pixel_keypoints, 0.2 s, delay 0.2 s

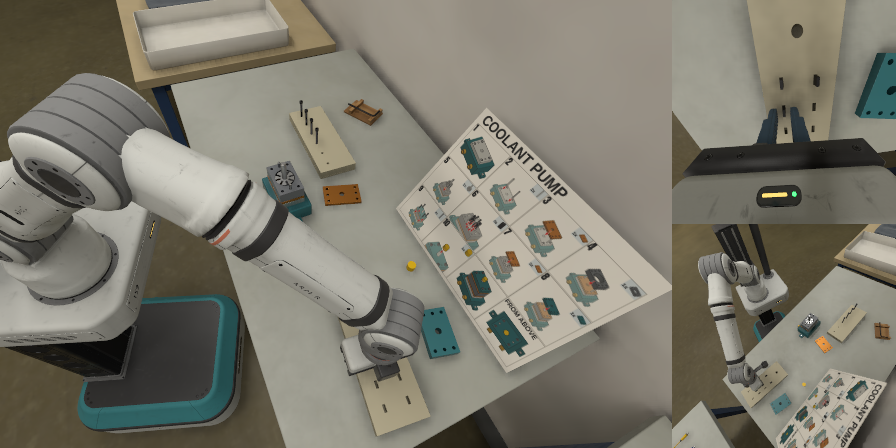R 63 249 630, -5 56 83, 95 -23 21, 18. Base. Camera 693, 5 -56 -83

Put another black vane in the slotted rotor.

R543676501529706503539701497 B500500500
